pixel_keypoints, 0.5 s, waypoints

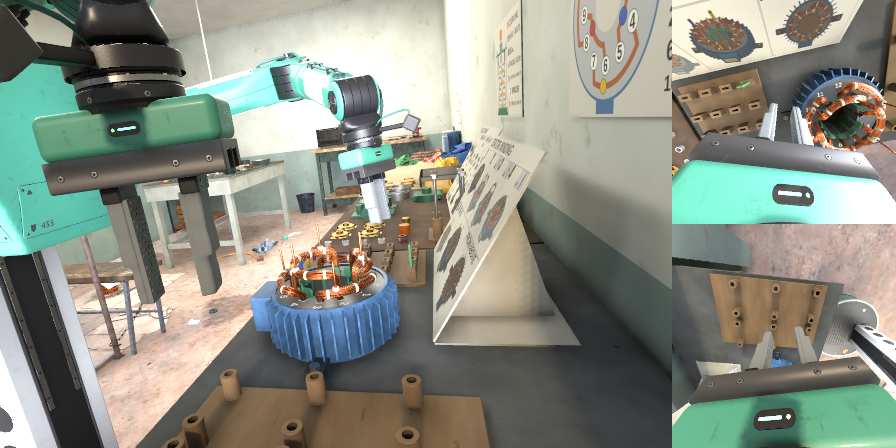R -113 40 280, 14 96 23, -99 14 -1, 32. L 79 -17 698, 23 96 14, -59 25 -77, 21. Base. Camera 1122, -13 -96 -23

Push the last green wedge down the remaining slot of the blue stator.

R302326503379572502309588502 L551414593564505595566497600
